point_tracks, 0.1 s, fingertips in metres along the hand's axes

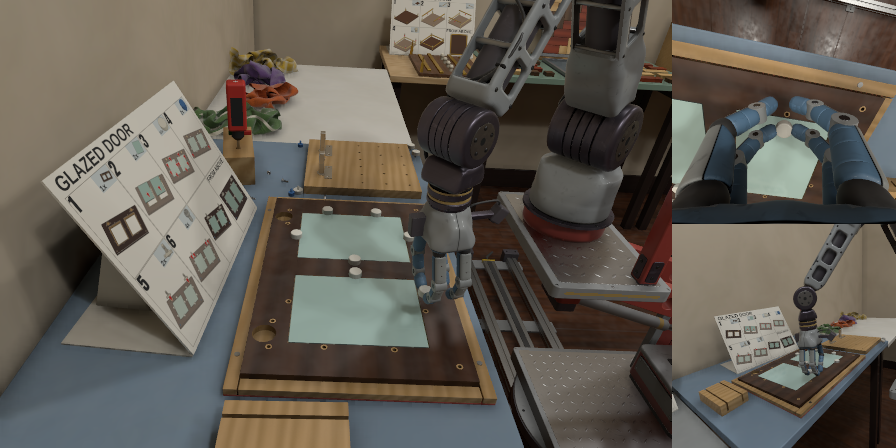R 155 95 753, 1 84 54, 21 53 -82, 12, tips 19 -14 147, 18 14 146, -18 16 147, -18 -16 147. Base. Camera 1356, 5 -85 -53
0: (444.7, 219.2, 0.688)
1: (431.8, 278.6, 0.766)
2: (439.7, 291.9, 0.740)
3 thumb: (0.019, -0.014, 0.147)
4 index: (0.018, 0.014, 0.146)
5 middle: (-0.018, 0.016, 0.147)
6 ring: (-0.018, -0.016, 0.147)
base: (0.000, 0.000, 0.000)

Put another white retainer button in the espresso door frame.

0: (443.5, 223.2, 0.689)
1: (431.2, 282.5, 0.767)
2: (438.9, 295.8, 0.740)
3 thumb: (0.019, -0.015, 0.147)
5 middle: (-0.018, 0.003, 0.142)
6 ring: (-0.018, -0.003, 0.142)
